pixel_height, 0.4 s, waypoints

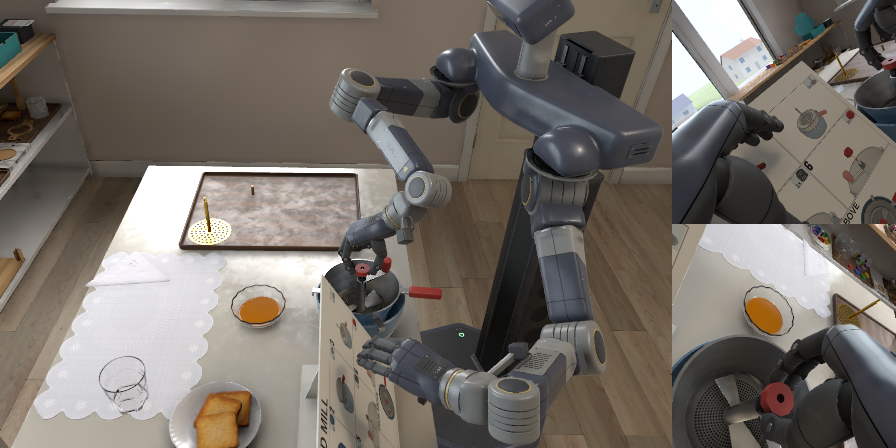R 71 812 915, 0 100 1, -97 0 22, 28, tips 16 25 124, 25 68 126, 7 69 126, -10 42 56, -22 42 51. L 116 771 610, -29 87 41, 70 48 -52, 96, tips 15 12 123, 21 -106 124, 4 -106 125, -13 -107 122, -28 -104 102. Base. Camera 992, 1 61 80, 100 -2 0

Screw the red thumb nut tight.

R361266180500413499506t499496500i500504500m500503500r500498502l500498502 L397371221 B500500500
